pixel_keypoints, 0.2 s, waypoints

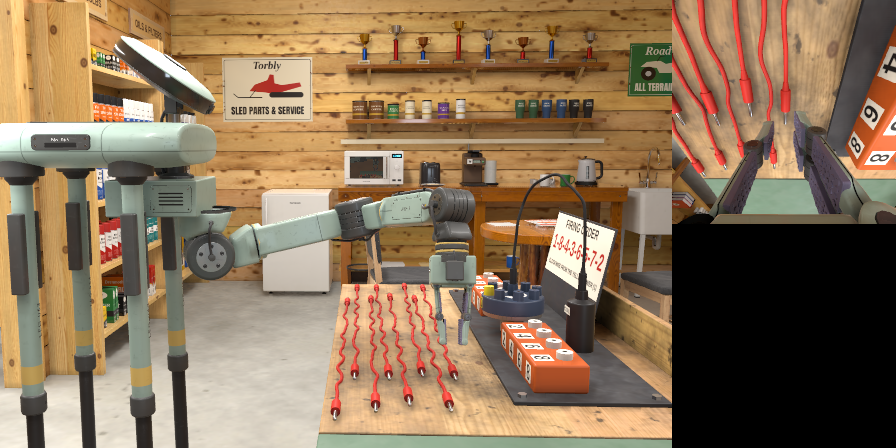R 219 208 1206, -2 99 -14, 100 1 -6, 24. Base. Camera 432, 0 -99 -12

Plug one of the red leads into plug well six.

R614572502603666502627667502 B500500500
